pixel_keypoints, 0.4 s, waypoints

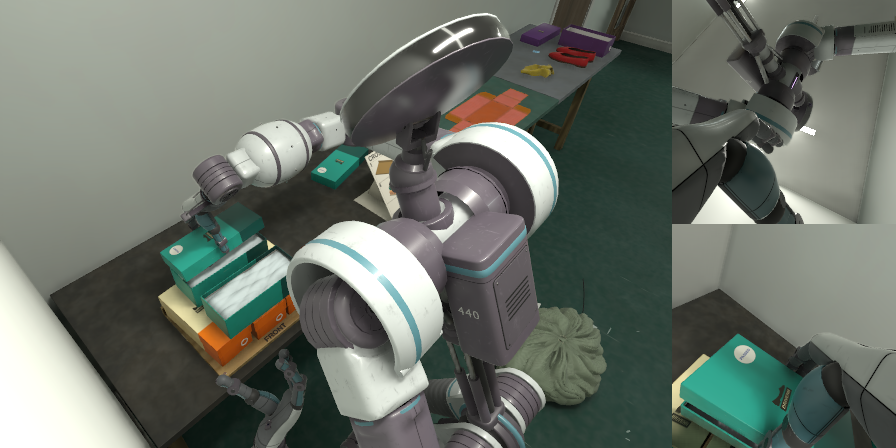R -327 32 1195, 13 73 67, -73 -39 56, 104, tips 26 -1 155, 30 124 154, 5 123 155. L -154 278 855, -51 -78 -37, -85 39 34, 119, tips 21 14 152, 30 -130 154, 6 -130 154. Base. Camera 1100, 0 -72 -70

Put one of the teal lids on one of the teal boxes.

R361475513388538516365513509t501514501i500491502m500493500 Lt500500500i500500500m500500500 B500500500
